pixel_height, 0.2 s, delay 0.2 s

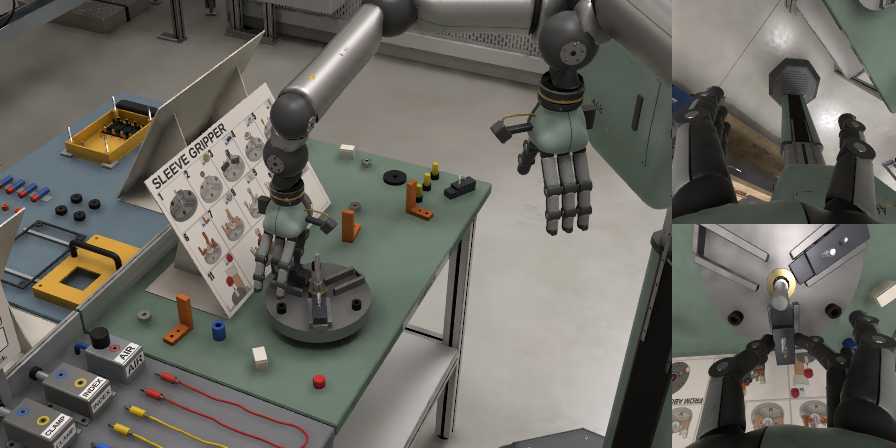R -91 1020 1284, 0 100 -1, -44 -1 -90, 17, tips 0 -18 144, 23 78 145, 0 17 146, -23 78 145. L 295 719 1067, 0 100 0, -24 0 97, 126, tips 0 76 145, 23 -74 147, 0 -74 147, -23 -74 147. Base. Camera 1119, 0 59 81, 100 1 0

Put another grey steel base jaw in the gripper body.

R290264097500500500486t500522490i500500500m500466481r500501500 L544191400 B500500500
